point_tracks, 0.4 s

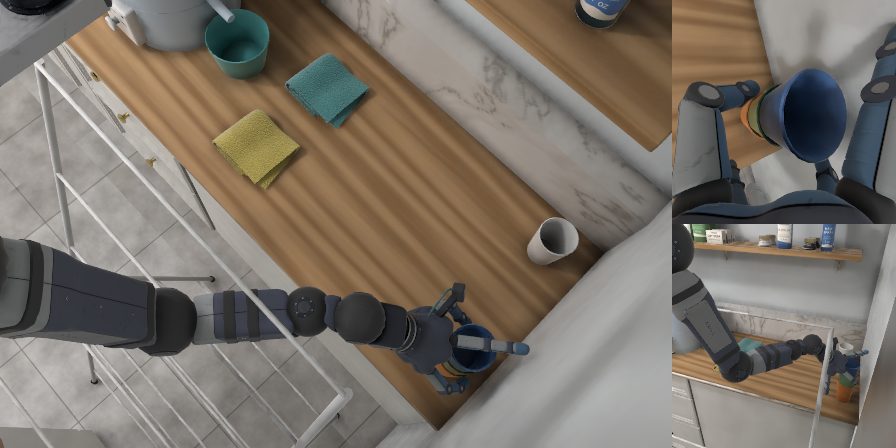R 208 209 1005, 70 31 64, -12 94 -33, 78, tips 0 -47 146, 114 0 130, 0 47 147, -114 0 129. Base. Camera 1150, 2 -33 -94
0: (417.2, 336.2, 0.929)
1: (463.8, 321.0, 1.022)
2: (460.8, 381.2, 0.989)
3: (0.000, -0.047, 0.146)
4: (0.114, 0.000, 0.130)
5: (0.000, 0.047, 0.147)
6: (-0.114, 0.000, 0.129)
base: (0.000, 0.000, 0.000)

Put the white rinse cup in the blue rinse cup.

0: (406.1, 329.4, 0.887)
1: (459.3, 310.1, 0.978)
2: (454.1, 383.2, 0.941)
3: (0.000, -0.055, 0.146)
4: (0.115, 0.000, 0.129)
5: (0.000, 0.055, 0.147)
6: (-0.114, 0.000, 0.130)
